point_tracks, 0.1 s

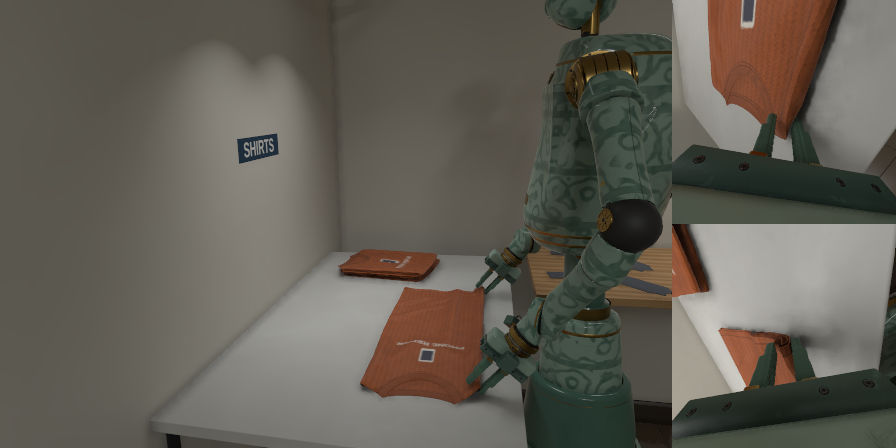R 483 209 1742, -58 74 34, 77 63 -8, 22. L 307 346 1151, -58 74 35, 76 64 -8, 22. Base. Camera 623, -5 -98 -21
0: (507.0, 260.3, 1.701)
1: (476.9, 282.4, 1.744)
2: (487.0, 290.5, 1.741)
10: (514.8, 346.1, 1.109)
11: (483.8, 388.6, 1.149)
12: (468.6, 375.7, 1.153)
base: (0.000, 0.000, 0.000)

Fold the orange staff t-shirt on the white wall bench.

0: (507.2, 260.0, 1.701)
1: (477.2, 282.1, 1.744)
2: (487.2, 290.3, 1.740)
10: (515.2, 345.8, 1.108)
11: (484.2, 388.3, 1.149)
12: (469.0, 375.4, 1.152)
base: (0.000, 0.000, -0.001)
